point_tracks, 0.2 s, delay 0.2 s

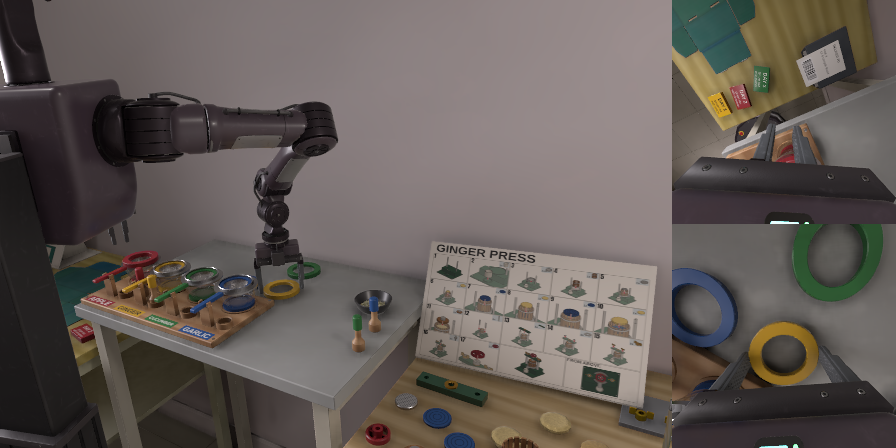R -145 164 1410, 7 94 33, 99 -11 11, 96. L -637 44 1572, 7 94 33, 88 -21 42, 24. Base. Camera 636, -7 -94 -33
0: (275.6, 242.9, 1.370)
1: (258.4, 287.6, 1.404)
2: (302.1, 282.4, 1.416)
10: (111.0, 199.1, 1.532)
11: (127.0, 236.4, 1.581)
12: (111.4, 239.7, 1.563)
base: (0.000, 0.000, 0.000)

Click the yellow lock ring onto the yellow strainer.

0: (268.5, 215.2, 1.346)
1: (253.4, 261.1, 1.381)
2: (293.4, 256.5, 1.392)
10: (110.9, 199.1, 1.532)
11: (127.0, 236.4, 1.580)
12: (111.4, 239.6, 1.562)
